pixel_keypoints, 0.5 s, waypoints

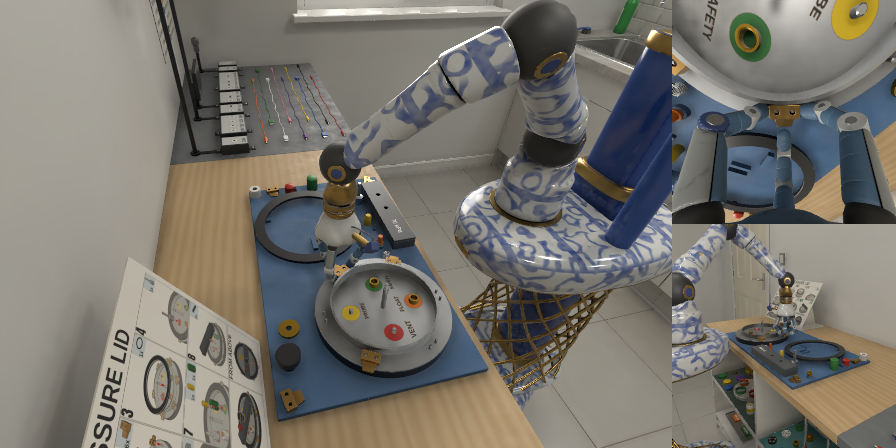R 2 89 807, -3 77 64, -97 13 -20, 35, tips 0 -28 146, 25 15 146, -17 10 143. Base. Camera 639, 3 -76 -64

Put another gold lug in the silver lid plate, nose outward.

R501486486514548489483556485t500495500i504502500m489506503 B500500500
